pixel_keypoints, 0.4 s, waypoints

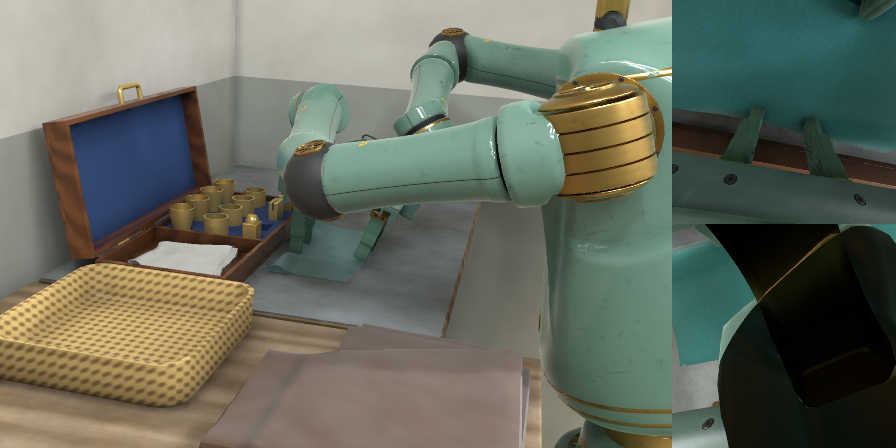R 47 36 1224, -40 85 36, 25 -27 93, 43. L -56 26 1253, -15 93 33, -25 28 -93, 41. Base. Camera 411, 5 -95 -29

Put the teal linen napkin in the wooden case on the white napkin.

R559435500523543500531525500 L474418500458533502468516499 B500500500
